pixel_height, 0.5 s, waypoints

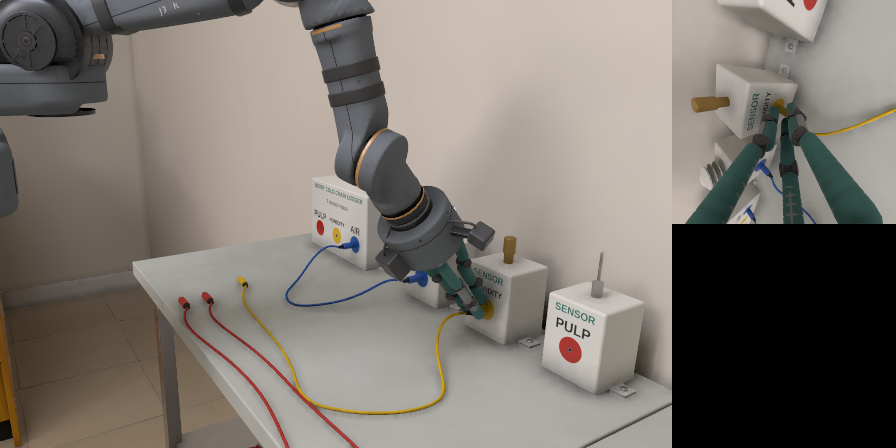R 202 344 796, 54 77 34, 10 34 -94, 16. Base. Camera 403, 0 27 96, 100 -1 0

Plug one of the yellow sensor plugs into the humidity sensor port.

R466298068500498499506 B500500500
